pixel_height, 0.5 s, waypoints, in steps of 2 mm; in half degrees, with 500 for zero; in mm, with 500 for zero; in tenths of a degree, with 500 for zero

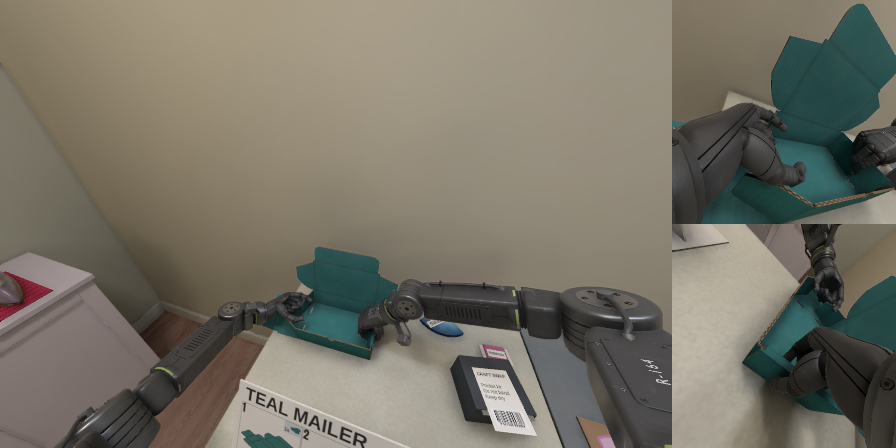R 99 615 348, 12 99 -3, -94 12 32, 7, tips 12 27 105, 14 52 104, 5 41 56, -9 36 45, -19 35 43. L -95 594 421, 93 31 -22, -23 1 -97, 35, tips 17 -11 101, 18 -76 105, 5 -39 65, -9 -34 56, -18 -33 50. Base. Camera 1450, 0 55 83, 100 0 0

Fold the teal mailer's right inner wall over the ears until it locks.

R371337416500500504493t504525489i502485494m500498500r500500503l501499501 L304309427500500500501t499500500i499499500m500500500r500500500l501501499 B500500500
